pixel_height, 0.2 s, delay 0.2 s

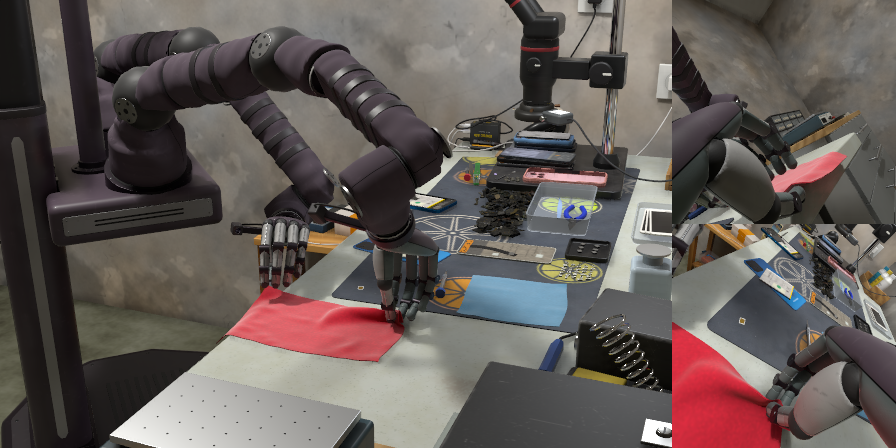R 67 546 1134, -3 100 1, 45 0 89, 0, tips 15 34 141, 22 46 142, 4 44 141, -12 42 136, -27 45 121. L -120 548 1238, -7 56 -82, -8 82 57, 21, tips 15 -24 139, 21 -59 141, 4 -60 140, -12 -59 136, -27 -61 121. Camera 564, -1 34 94, 100 3 0

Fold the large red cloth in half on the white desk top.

R393309018t502524491i497485493m500495497r500501500l500500500 L270281023500500500488t500494500i500506500m500506500r500506500l500505500
